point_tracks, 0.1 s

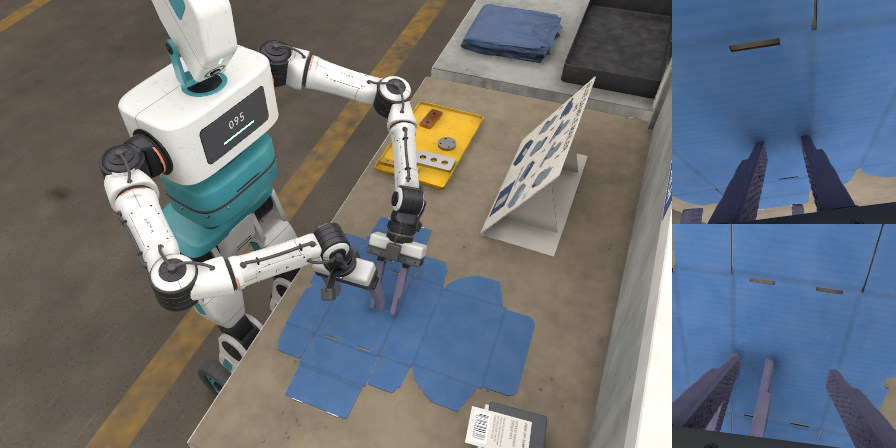R 52 168 1367, 24 51 82, -89 -22 40, 100. L 114 195 1407, -20 96 19, 91 26 -33, 40. Base. Camera 1187, -7 -68 -73
0: (345.9, 272.5, 1.268)
1: (381.4, 302.6, 1.343)
2: (334.5, 288.6, 1.391)
10: (393.9, 256.9, 1.385)
11: (394.7, 308.5, 1.398)
12: (371.2, 300.9, 1.417)
base: (0.000, 0.000, 0.000)

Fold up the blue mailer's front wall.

0: (331.0, 264.5, 1.269)
1: (368.9, 295.1, 1.341)
2: (322.8, 282.2, 1.392)
10: (393.1, 260.1, 1.393)
11: (393.8, 311.0, 1.408)
12: (370.3, 303.3, 1.428)
